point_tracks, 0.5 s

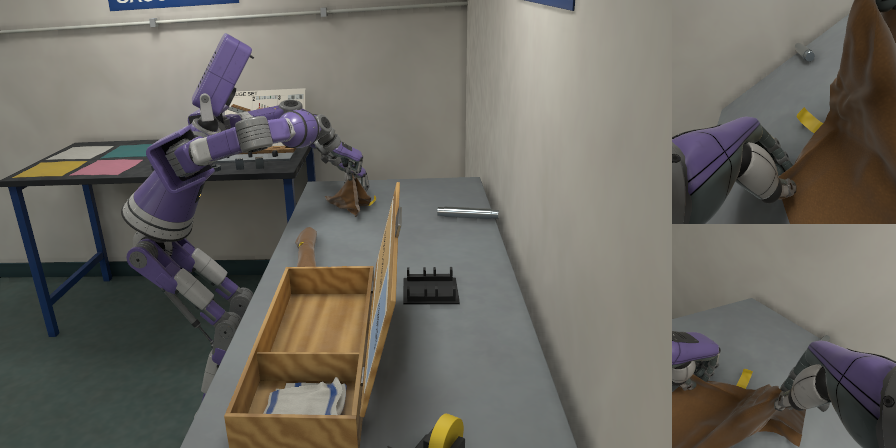R 55 -164 2127, 5 85 52, 100 -7 1, 0, tips 14 43 126, 16 54 126, 7 45 63, -10 43 56. L 78 -111 2319, 6 93 37, -99 2 12, 11, tips 15 -32 125, 21 -58 126, 4 -59 125, -12 -54 122. Base. Camera 1628, -6 -93 -37
0: (349.5, 143.6, 2.064)
1: (348.0, 175.7, 2.127)
2: (353.8, 175.3, 2.127)
3: (0.014, 0.043, 0.126)
4: (0.016, 0.054, 0.126)
5: (0.007, 0.045, 0.063)
6: (-0.010, 0.043, 0.056)
10: (354.1, 162.7, 2.275)
11: (351.7, 193.6, 2.321)
12: (359.9, 193.4, 2.317)
13: (0.015, -0.032, 0.125)
14: (0.021, -0.058, 0.126)
15: (0.004, -0.059, 0.125)
16: (-0.012, -0.054, 0.122)
base: (0.000, 0.000, 0.000)

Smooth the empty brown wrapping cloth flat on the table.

0: (349.6, 143.6, 2.064)
1: (348.1, 175.8, 2.127)
2: (353.9, 175.4, 2.127)
3: (0.019, 0.078, 0.109)
4: (0.023, 0.019, 0.107)
6: (-0.010, 0.042, 0.056)
10: (352.8, 163.7, 2.278)
11: (351.7, 194.5, 2.323)
12: (357.1, 194.3, 2.321)
13: (0.015, -0.042, 0.124)
14: (0.021, -0.047, 0.125)
15: (0.004, -0.049, 0.125)
16: (-0.012, -0.047, 0.122)
